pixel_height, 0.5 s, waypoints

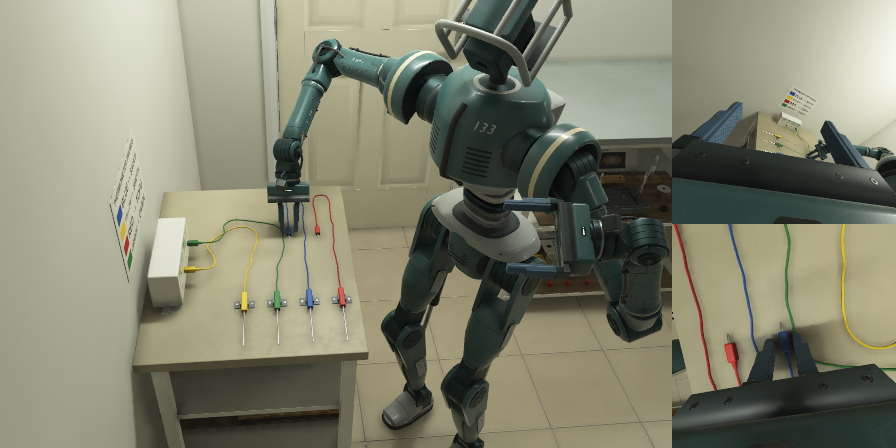R -98 1124 1368, 2 91 -40, -100 -1 -9, 26. L 308 683 820, -99 7 12, 9 -34 94, 110. Base. Camera 1144, 2 63 78, 100 -3 0

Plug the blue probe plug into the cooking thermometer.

R288226020500500500474
